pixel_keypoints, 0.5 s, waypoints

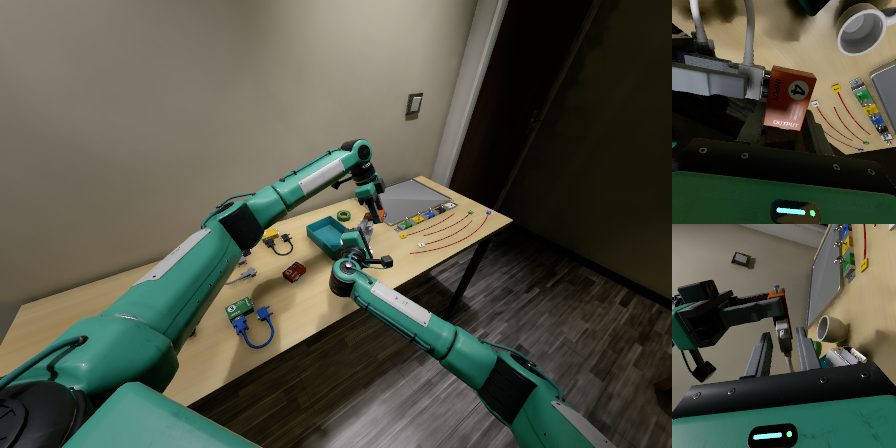R 93 13 721, 34 -56 75, 38 82 44, 30. L 137 -29 742, 40 81 43, 33 -57 75, 44. Camera 598, 0 -80 -60

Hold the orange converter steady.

R515554465524503469530522470 L529435500544478493540491506
